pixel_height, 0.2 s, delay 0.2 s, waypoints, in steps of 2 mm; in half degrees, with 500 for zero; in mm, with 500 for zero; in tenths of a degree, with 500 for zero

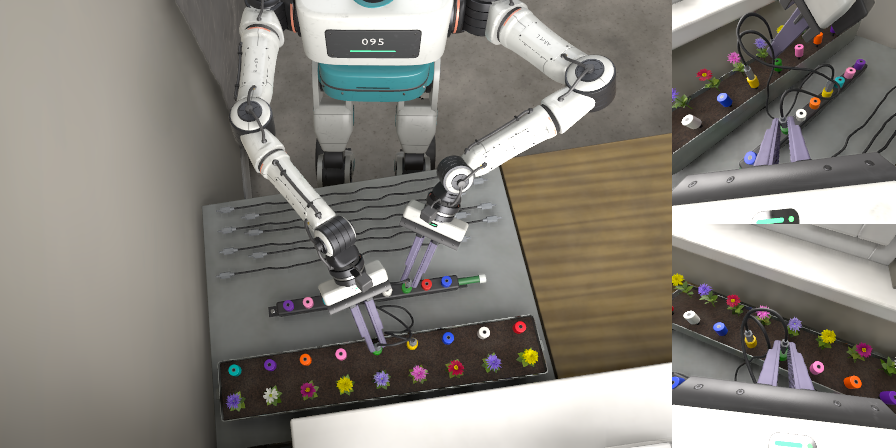R 6 1157 157, 28 71 -65, -92 0 -39, 14. L 86 1198 299, -32 71 -63, -89 0 46, 14. Base. Camera 2081, -6 94 34, 100 6 0

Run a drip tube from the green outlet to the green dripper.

R374340462500500500486 L410277442500501500486 B500500500
